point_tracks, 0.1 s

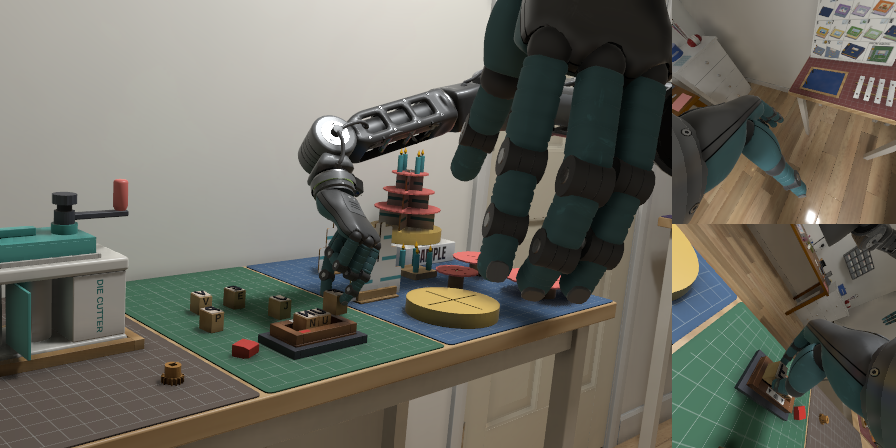R 3 94 1098, -32 95 -5, 66 19 -73, 14, tips 15 25 124, 16 62 126, 7 45 62, -10 43 56. L 70 -10 365, -30 87 38, 0 -40 92, 96, tips 15 12 123, 21 -106 124, 4 -106 125, -13 -107 122. Base. Camera 362, 7 -98 -18
0: (364.9, 208.9, 1.105)
1: (329.2, 287.7, 1.111)
2: (345.4, 293.7, 1.086)
3: (0.015, 0.025, 0.124)
4: (0.016, 0.062, 0.126)
5: (0.007, 0.045, 0.062)
6: (-0.010, 0.043, 0.056)
10: (599.6, -62.8, 0.319)
11: (467.7, 159.0, 0.418)
12: (513.4, 255.7, 0.312)
13: (0.015, 0.012, 0.123)
14: (0.021, -0.106, 0.124)
15: (0.004, -0.106, 0.125)
16: (-0.013, -0.107, 0.122)
base: (0.000, 0.000, 0.000)

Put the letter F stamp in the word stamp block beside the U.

0: (362.9, 212.3, 1.100)
1: (329.7, 292.4, 1.101)
2: (339.1, 296.0, 1.086)
3: (0.016, 0.040, 0.120)
4: (0.017, 0.047, 0.121)
5: (0.007, 0.045, 0.063)
10: (600.5, -63.7, 0.319)
11: (468.2, 158.6, 0.418)
12: (514.0, 255.2, 0.312)
